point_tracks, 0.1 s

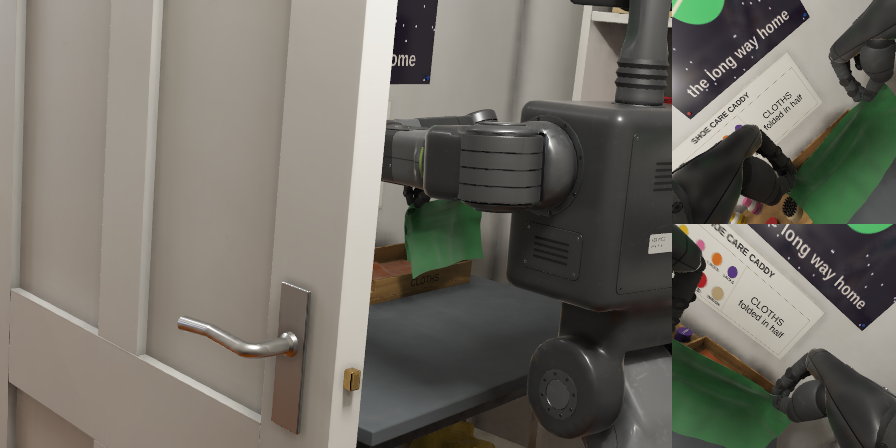R 251 -66 2092, -36 83 43, -67 -55 50, 0, tips 15 37 125, 24 48 125, 8 49 125, -10 43 56, -22 42 50. L 141 -47 1951, -30 82 49, 50 57 -65, 0, tips 16 -34 123, 23 -45 124, 6 -44 123, -10 -43 56, -22 -42 51. Base. Camera 537, 8 -98 -20
0: (490.5, 135.7, 2.041)
1: (468.2, 191.8, 2.087)
2: (460.7, 186.2, 2.097)
3: (0.015, 0.037, 0.125)
4: (0.024, 0.048, 0.125)
5: (0.008, 0.049, 0.125)
6: (-0.010, 0.043, 0.056)
7: (-0.022, 0.042, 0.050)
10: (435.9, 140.3, 1.892)
11: (416.2, 200.2, 1.944)
12: (410.1, 194.1, 1.957)
13: (0.016, -0.034, 0.123)
14: (0.023, -0.045, 0.124)
15: (0.006, -0.044, 0.123)
16: (-0.010, -0.043, 0.056)
17: (-0.022, -0.042, 0.051)
base: (0.000, 0.000, 0.000)

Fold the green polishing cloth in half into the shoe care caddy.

0: (487.1, 137.0, 2.047)
1: (465.1, 193.0, 2.093)
2: (457.6, 187.6, 2.103)
3: (0.018, 0.063, 0.114)
4: (0.020, 0.038, 0.120)
5: (0.005, 0.038, 0.119)
6: (-0.011, 0.042, 0.056)
10: (432.2, 141.9, 1.898)
11: (412.9, 201.8, 1.949)
12: (406.9, 195.8, 1.962)
13: (0.018, -0.054, 0.116)
14: (0.020, -0.036, 0.120)
15: (0.005, -0.036, 0.119)
